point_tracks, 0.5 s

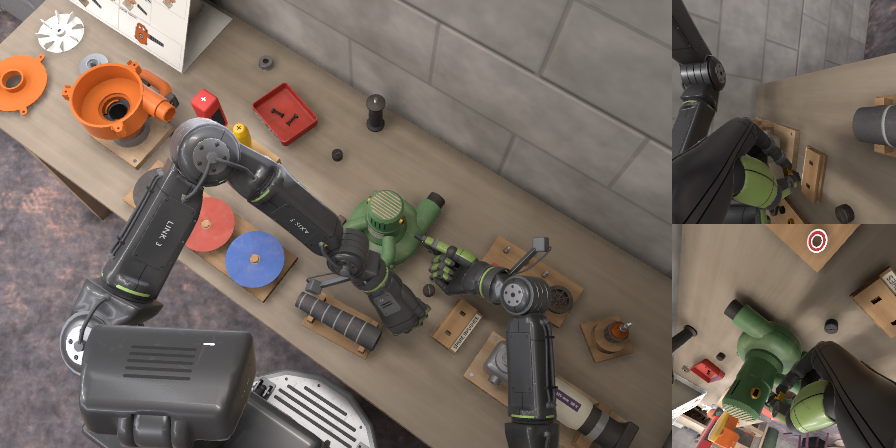R 174 38 1266, -80 -55 26, 6 35 93, 0, tips 16 35 124, 16 56 125, 7 45 63, -10 43 56, -22 42 51. L 145 165 1257, 53 9 85, -32 -90 29, 0, tips 15 -36 124, 16 -57 125, 7 -45 64, -10 -41 57, -22 -41 52. Base. Camera 1363, -5 -35 -93
0: (481.8, 279.4, 1.235)
1: (427.8, 241.3, 1.256)
2: (427.0, 244.8, 1.275)
3: (0.016, 0.035, 0.124)
4: (0.016, 0.056, 0.125)
5: (0.007, 0.045, 0.063)
6: (-0.010, 0.043, 0.056)
7: (-0.022, 0.042, 0.051)
10: (382.6, 313.1, 1.155)
11: (410.7, 306.4, 1.260)
12: (414.5, 316.4, 1.254)
13: (0.015, -0.036, 0.124)
14: (0.016, -0.057, 0.125)
15: (0.007, -0.045, 0.064)
16: (-0.010, -0.041, 0.057)
17: (-0.022, -0.041, 0.052)
base: (0.000, 0.000, 0.000)

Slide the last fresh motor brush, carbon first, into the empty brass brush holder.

0: (480.7, 279.2, 1.237)
1: (427.0, 240.9, 1.258)
2: (426.1, 244.4, 1.276)
3: (0.017, 0.048, 0.120)
4: (0.018, 0.044, 0.120)
6: (-0.010, 0.044, 0.056)
10: (304.9, 252.6, 1.175)
11: (364.1, 249.8, 1.233)
12: (362.6, 260.5, 1.235)
13: (0.016, -0.050, 0.120)
14: (0.018, -0.044, 0.121)
15: (0.007, -0.046, 0.063)
16: (-0.010, -0.042, 0.056)
17: (-0.021, -0.041, 0.051)
